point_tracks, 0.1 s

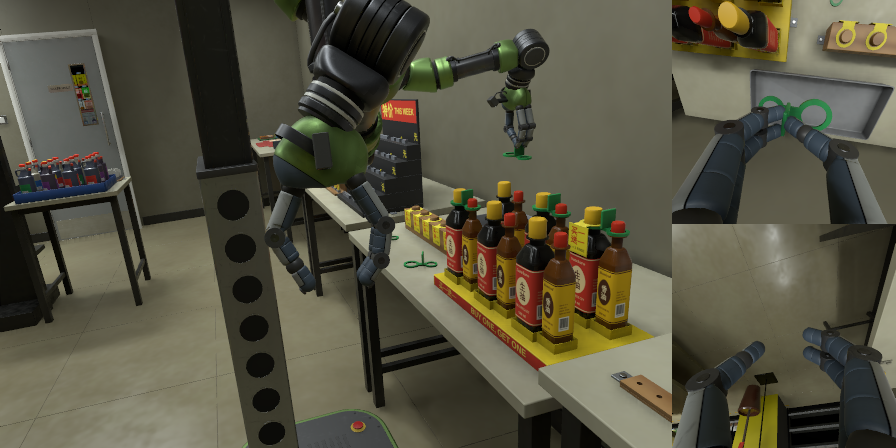R 0 48 460, 13 99 8, 99 -13 6, 42, tips 0 -30 145, 12 29 147, -12 29 146. L 489 -219 1245, 14 98 16, -23 -12 96, 0, tips 0 8 144, 12 -7 146, -12 -7 146. Base. Camera 536, -10 -95 -29
0: (319.2, 150.2, 0.450)
1: (304.3, 276.3, 0.458)
2: (366.0, 267.5, 0.461)
3: (0.000, -0.030, 0.145)
4: (0.012, 0.029, 0.147)
5: (-0.012, 0.029, 0.146)
10: (514.6, 95.2, 1.226)
11: (515.8, 141.2, 1.254)
12: (520.4, 140.9, 1.235)
13: (0.000, 0.008, 0.144)
14: (0.012, -0.007, 0.146)
15: (-0.012, -0.007, 0.146)
base: (0.000, 0.000, 0.000)

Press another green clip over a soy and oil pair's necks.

0: (318.5, 150.3, 0.450)
1: (303.5, 276.5, 0.457)
2: (365.5, 267.6, 0.461)
3: (0.000, -0.029, 0.145)
10: (514.3, 95.1, 1.225)
11: (515.6, 141.1, 1.254)
12: (520.2, 140.8, 1.235)
13: (0.000, -0.022, 0.125)
14: (0.012, 0.023, 0.127)
15: (-0.012, 0.023, 0.127)
base: (-0.038, -0.043, 0.000)
